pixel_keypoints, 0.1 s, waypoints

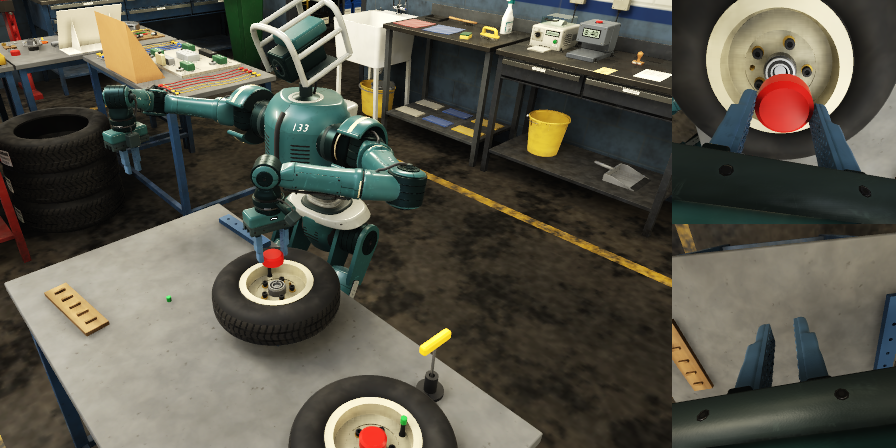R -582 -161 1540, 0 85 52, 65 -39 65, 20. L -148 68 1250, -1 85 52, -87 26 -43, 50. Base. Camera 922, 1 -85 -53

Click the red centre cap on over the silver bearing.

R289356500290419498305412502 L436505523427572528451565517 B500500500
